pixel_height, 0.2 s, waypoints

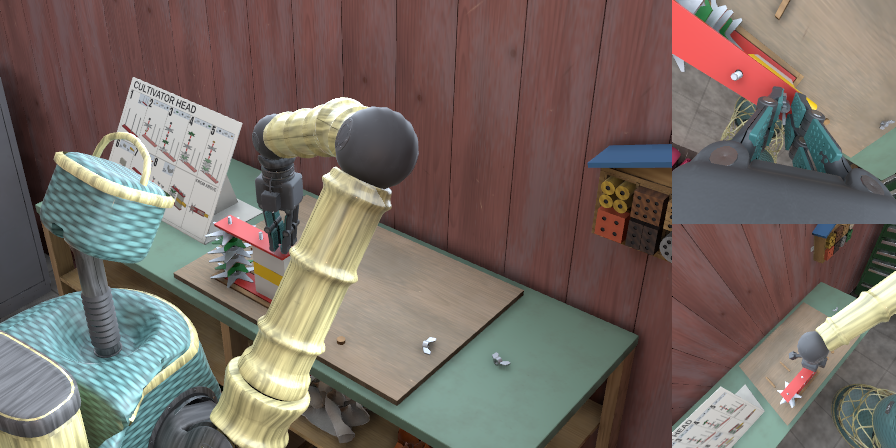R -137 1013 1528, 0 100 -1, 93 0 -38, 14. Camera 1194, -2 54 84, 100 3 0

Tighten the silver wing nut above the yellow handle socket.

R282238182500536500497
